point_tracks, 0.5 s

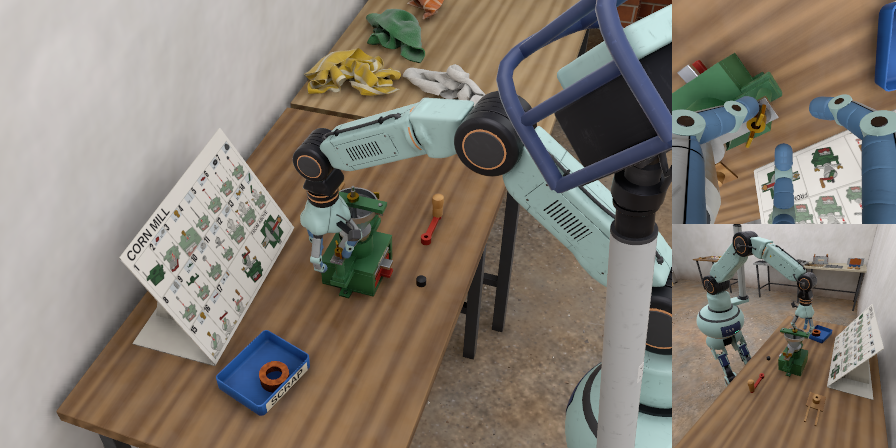R -14 61 1596, 7 73 68, -99 15 -6, 50, tips 0 -33 147, 28 17 146, -29 16 146. Base. Camera 2075, -6 -74 -67
0: (323.6, 208.6, 1.515)
1: (345.5, 250.8, 1.598)
2: (310.8, 256.1, 1.594)
3: (0.000, -0.033, 0.147)
4: (0.028, 0.017, 0.146)
5: (-0.029, 0.016, 0.146)
base: (0.000, 0.000, 0.000)

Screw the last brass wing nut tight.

0: (305.9, 207.1, 1.522)
1: (328.6, 249.2, 1.605)
2: (293.9, 254.4, 1.601)
4: (0.029, 0.017, 0.146)
